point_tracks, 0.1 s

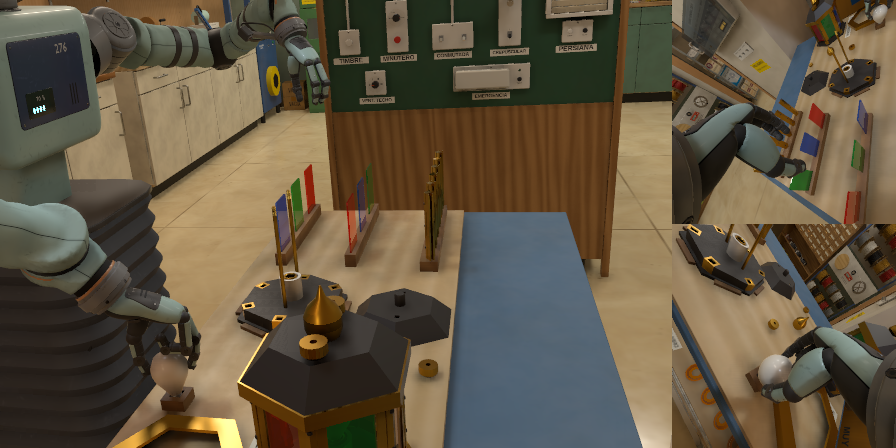R -203 171 788, 8 93 35, 99 -12 10, 27, tips 13 11 104, 13 64 105, 5 36 59. L -54 -243 1232, 8 94 34, -64 -22 74, 42, tips 12 -12 105, 17 -67 106, 3 -66 105. Base. Camera 491, -8 -93 -35
0: (151.9, 274.0, 0.746)
1: (149.8, 365.5, 0.785)
2: (188.5, 360.1, 0.790)
3: (0.013, 0.011, 0.104)
4: (0.013, 0.064, 0.105)
5: (0.005, 0.036, 0.059)
10: (301.0, 31.1, 1.191)
11: (297.4, 95.0, 1.255)
12: (316.9, 97.4, 1.210)
13: (0.012, -0.012, 0.105)
14: (0.017, -0.067, 0.106)
15: (0.003, -0.066, 0.105)
base: (0.000, 0.000, 0.000)

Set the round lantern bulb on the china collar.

0: (151.7, 273.4, 0.746)
1: (155.8, 364.1, 0.786)
2: (182.3, 360.4, 0.789)
3: (0.013, 0.017, 0.104)
4: (0.014, 0.056, 0.104)
5: (0.005, 0.036, 0.056)
10: (301.0, 31.1, 1.191)
11: (297.5, 95.0, 1.255)
12: (316.9, 97.4, 1.210)
